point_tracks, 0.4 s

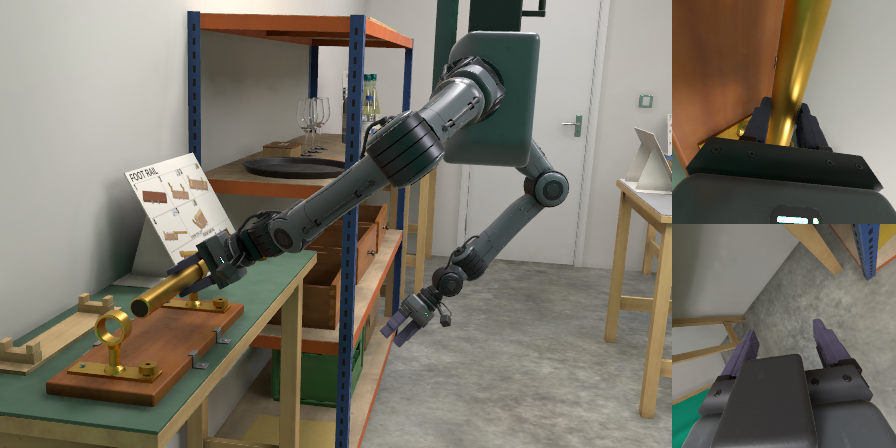R 153 303 1977, -70 71 2, 44 40 80, 79. L -299 109 1419, -87 43 26, -46 -88 -9, 37. Base. Camera 1367, 3 -98 -21
0: (423.1, 303.9, 1.975)
1: (384.6, 330.3, 1.938)
2: (398.4, 340.6, 2.017)
10: (231.4, 253.4, 1.387)
11: (172.7, 266.4, 1.416)
12: (187.0, 292.3, 1.421)
base: (0.000, 0.000, 0.000)

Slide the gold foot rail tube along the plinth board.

0: (422.9, 303.7, 1.974)
1: (384.4, 330.1, 1.937)
2: (398.2, 340.4, 2.017)
10: (223.7, 258.7, 1.346)
11: (164.1, 274.9, 1.372)
12: (176.2, 296.4, 1.377)
